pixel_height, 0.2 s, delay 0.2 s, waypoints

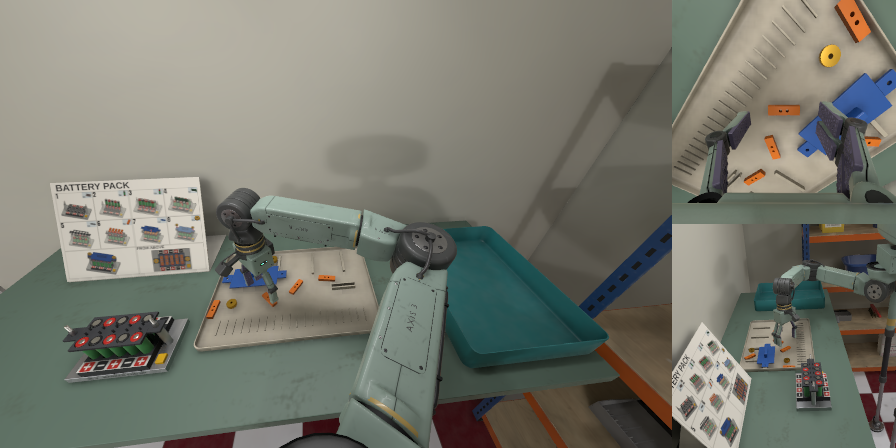R -194 493 398, 0 100 0, -74 0 68, 84. Base. Camera 561, 0 58 81, 100 0 0

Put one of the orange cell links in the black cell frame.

R266294032500500500480 B500500500
